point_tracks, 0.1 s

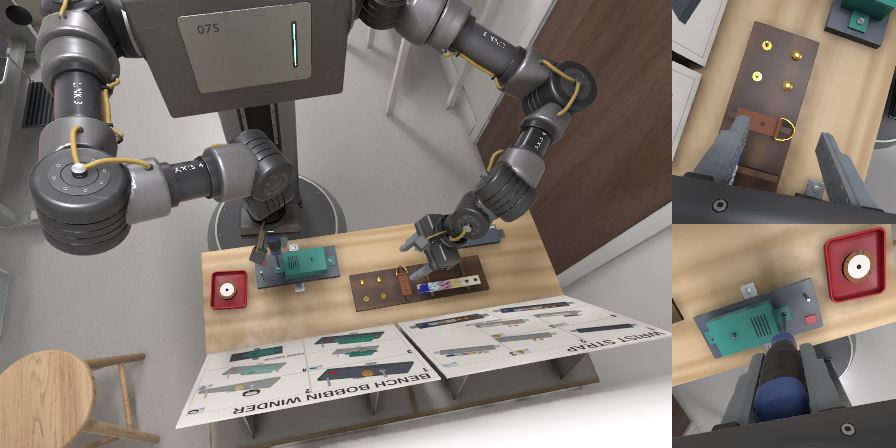R -128 38 904, -5 44 90, -99 6 -8, 29. L 168 84 980, -45 49 75, -26 -87 42, 60. Base. Camera 1002, 5 -44 -90
0: (268.2, 215.0, 0.797)
1: (285.0, 240.6, 0.906)
2: (261.4, 242.0, 0.902)
10: (443.7, 235.5, 0.891)
11: (404.0, 244.7, 0.997)
12: (415.7, 276.8, 0.964)
base: (0.000, 0.000, 0.000)

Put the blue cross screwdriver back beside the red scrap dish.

0: (268.1, 213.7, 0.792)
1: (278.3, 239.6, 0.901)
2: (267.9, 241.0, 0.898)
10: (443.8, 234.7, 0.890)
11: (402.8, 243.7, 0.994)
12: (414.5, 275.8, 0.962)
